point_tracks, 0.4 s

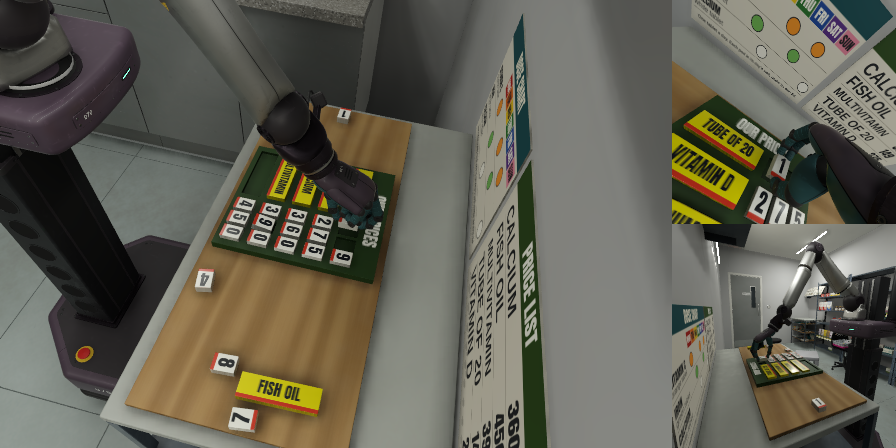R 25 -13 792, -7 61 79, 97 21 -8, 31, tips 15 25 124, 24 71 125, 6 70 125, -11 43 56, -22 42 51. Base. Camera 682, 7 -61 -79
0: (356.1, 168.3, 0.697)
1: (335.0, 212.9, 0.794)
2: (362.9, 218.9, 0.790)
3: (0.015, 0.025, 0.124)
4: (0.024, 0.071, 0.125)
5: (0.006, 0.070, 0.125)
6: (-0.011, 0.043, 0.056)
7: (-0.022, 0.042, 0.051)
base: (0.000, 0.000, 0.000)

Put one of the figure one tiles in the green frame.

0: (356.7, 171.1, 0.699)
1: (339.4, 216.0, 0.796)
2: (359.3, 220.5, 0.793)
3: (0.016, 0.042, 0.119)
4: (0.023, 0.061, 0.123)
5: (0.006, 0.061, 0.122)
6: (-0.011, 0.044, 0.055)
